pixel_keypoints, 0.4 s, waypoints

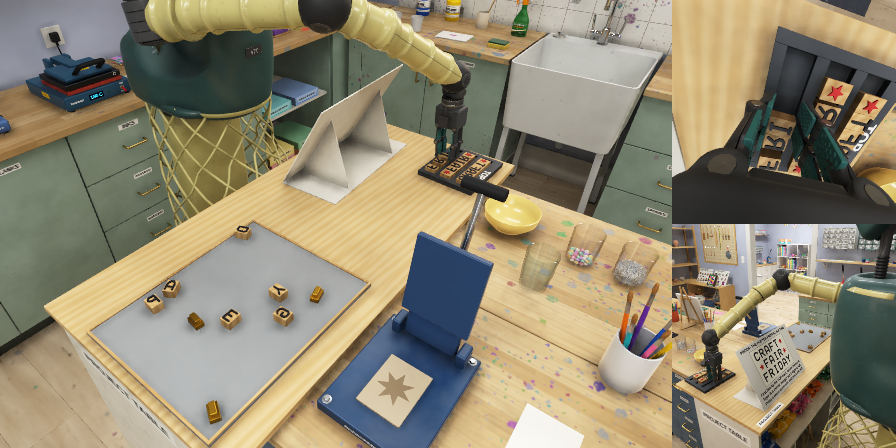R 347 -228 1460, 4 81 58, 75 36 -55, 33. Base. Camera 770, 0 -79 -62

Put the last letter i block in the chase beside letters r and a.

R614340493602390494614397498 B500500500
